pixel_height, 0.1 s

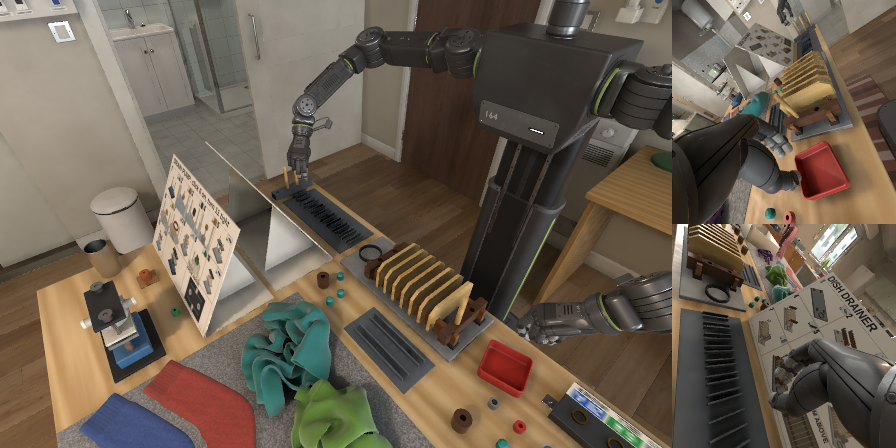R -113 590 950, 0 100 -2, -19 -2 -98, 19, tips 12 24 104, 20 55 105, 5 56 105, -9 34 55, -18 33 50. L 369 591 362, -1 100 0, 91 1 -41, 25, tips 13 -21 105, 20 -57 106, 6 -58 105, -9 -34 55, -18 -32 50. Base. Camera 734, -1 65 76, 100 2 0

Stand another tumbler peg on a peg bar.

R292164141502504500501t500500500i500499500m500500500r500500500l500500500 L538335143500500500501t499500500i500500500m500500500r500500499l500500500 B500500500
